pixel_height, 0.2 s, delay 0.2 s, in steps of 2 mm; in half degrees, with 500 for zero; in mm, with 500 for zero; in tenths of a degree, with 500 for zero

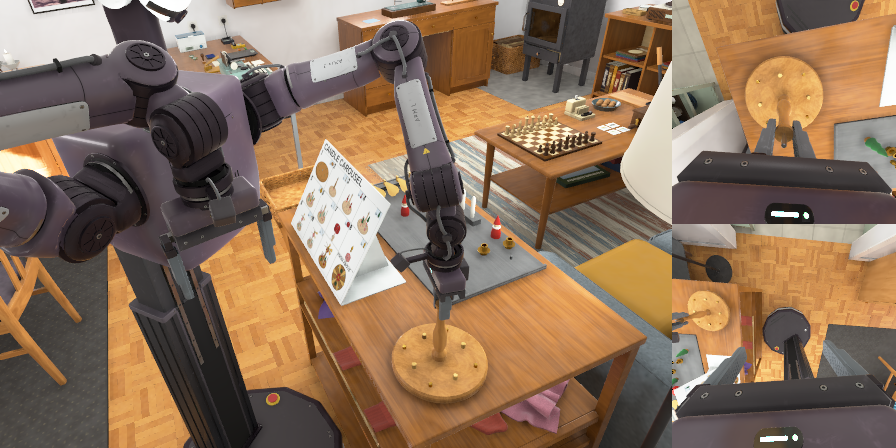R -184 409 496, 0 100 0, -85 0 -53, 110. L 150 699 682, 0 100 0, -14 0 99, 23. Base. Camera 1651, -5 57 82, 100 9 0

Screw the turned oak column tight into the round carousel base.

R229269621 L441308475500497500511 B500500500
